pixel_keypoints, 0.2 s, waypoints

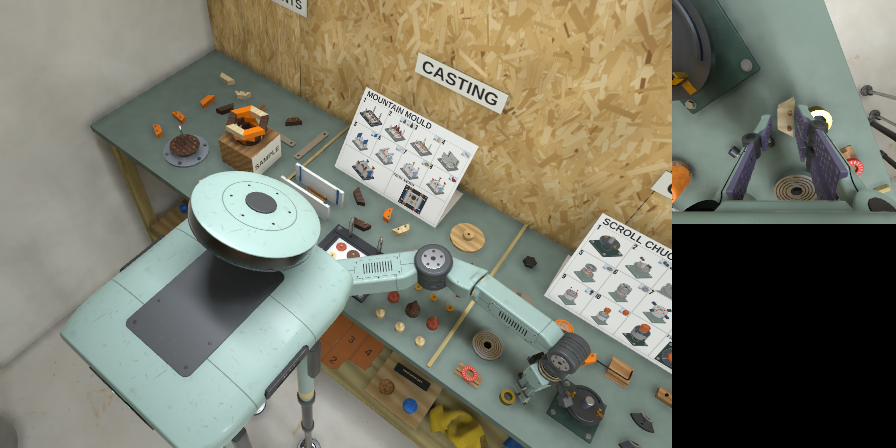R 501 430 1297, -5 59 80, -93 26 -25, 30. Base. Camera 1318, 5 -59 -81

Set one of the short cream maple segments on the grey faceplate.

R708721503698741503682750503 B500500500
